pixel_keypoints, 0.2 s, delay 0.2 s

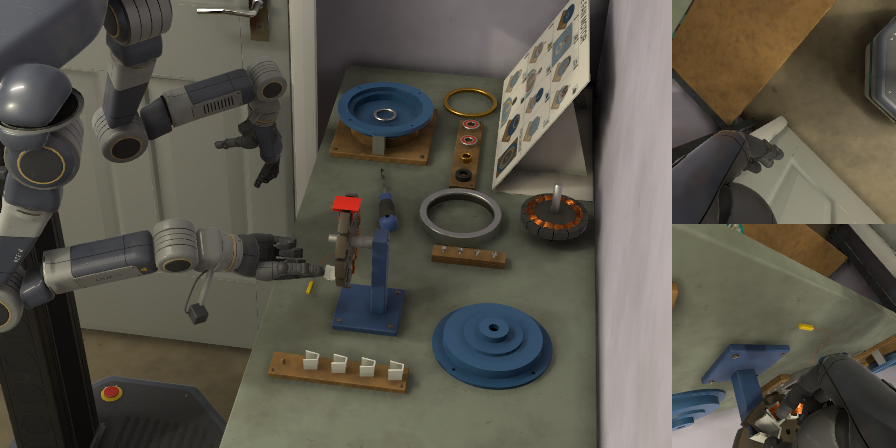R -34 76 1813, 99 7 -8, 7 12 99, 9, tips 15 30 125, 15 64 126, 6 43 73, -10 41 65, -22 39 58. L -201 -127 2352, -67 35 66, -68 -65 -35, 96, tips 15 12 123, 21 -106 124, 4 -106 125, -12 -107 122, -28 -104 102. Base. Camera 2082, 0 -79 -61

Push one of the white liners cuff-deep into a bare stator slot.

R407561500479568503480569498t501510498i501490498m500500500r500500501l501500501 L440374500 B500500500
